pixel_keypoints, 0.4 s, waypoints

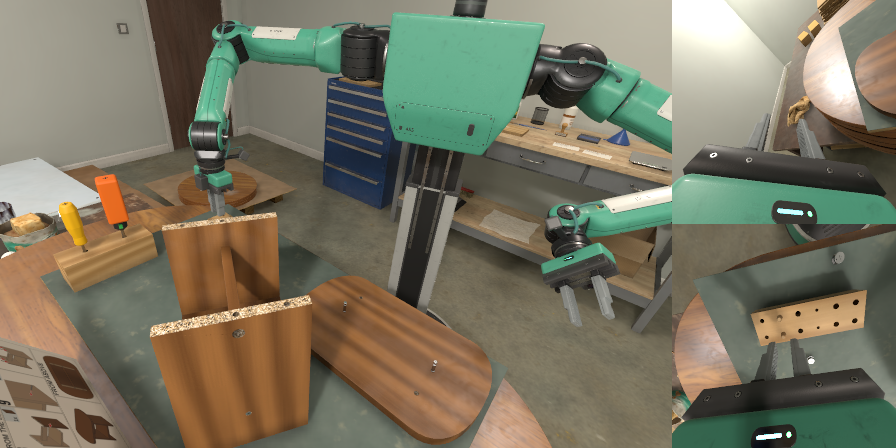R -330 -41 976, -6 85 53, 75 39 -54, 20. L 437 155 599, -22 73 -65, -56 45 70, 40. Base. Camera 772, 6 -85 -53

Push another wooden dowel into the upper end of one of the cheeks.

R378419507380475506388483506 L737550499733640500771626500 B500500500
